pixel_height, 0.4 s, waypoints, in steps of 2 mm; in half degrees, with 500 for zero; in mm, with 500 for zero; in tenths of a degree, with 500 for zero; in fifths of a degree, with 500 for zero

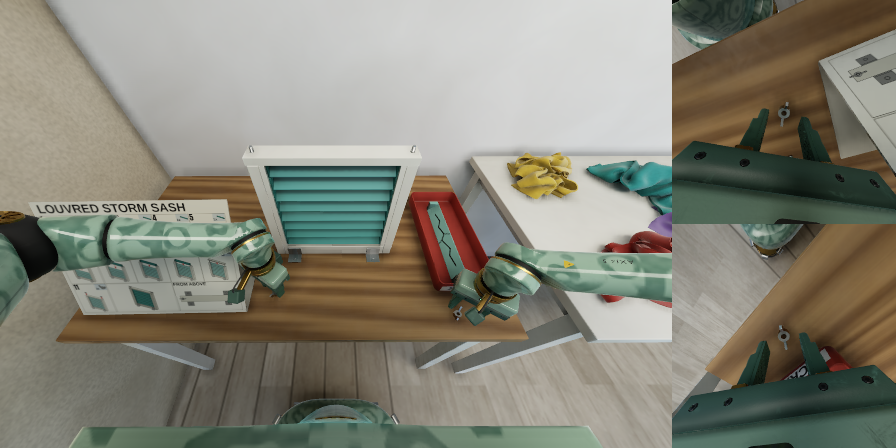R 314 557 193, 0 100 0, -84 -1 54, 42. L -166 557 251, 0 100 0, -83 0 55, 42. Base. Head 0 50. Camera 1321, 0 77 64, 100 0 0

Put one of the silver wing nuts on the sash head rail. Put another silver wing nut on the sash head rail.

R458312367500502499500 L275290367500499500500 B500500500 E501500
